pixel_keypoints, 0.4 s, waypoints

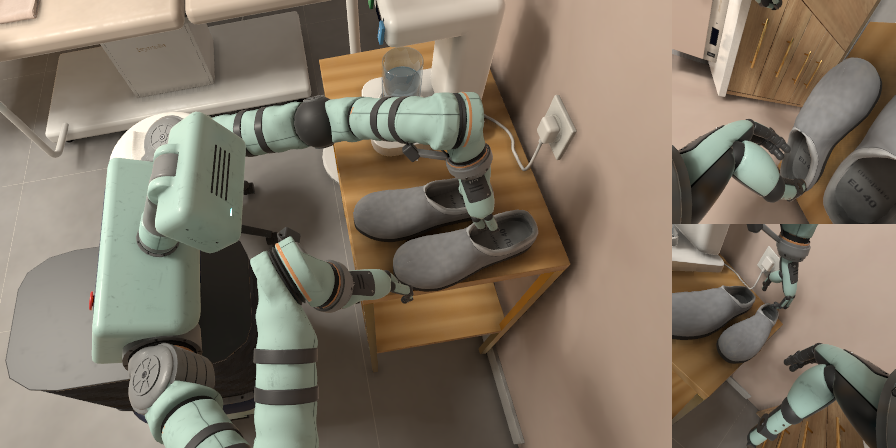R 53 112 700, 9 45 89, 99 -17 -1, 81, tips 13 -10 103, 18 89 104, 3 90 105. L 244 -29 783, 38 10 92, -27 -94 21, 37, tips 12 -14 104, 18 -64 105, 4 -64 105. Camera 1627, -9 -45 -89

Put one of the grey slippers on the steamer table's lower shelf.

R532566500501618500566601500 L650515493655505491667548488t500500500i500500500m500500499
